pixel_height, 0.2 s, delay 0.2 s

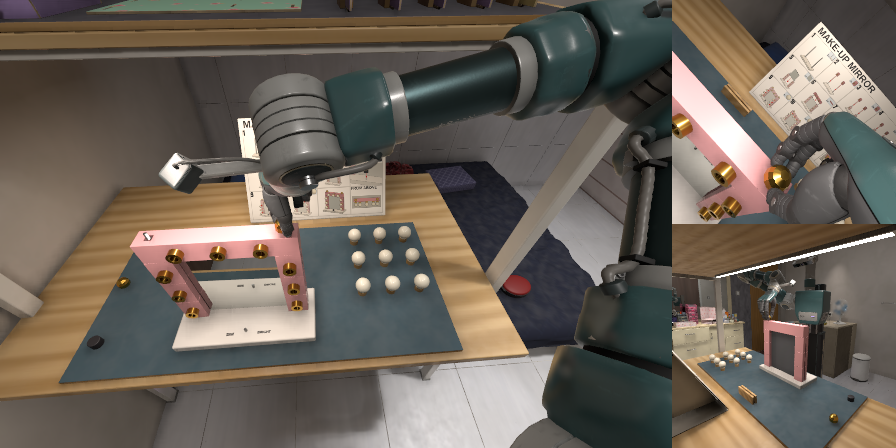R -82 305 306, 0 100 -1, -34 1 94, 17, tips 15 33 123, 24 66 125, 6 64 125, -10 40 63, -21 39 57. Base. Head -17 45. Camera 593, 0 71 71, 100 0 0

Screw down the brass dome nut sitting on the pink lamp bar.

R282222289501596500485t503524491i498485496m499488495r500500495l501500497 B500500500
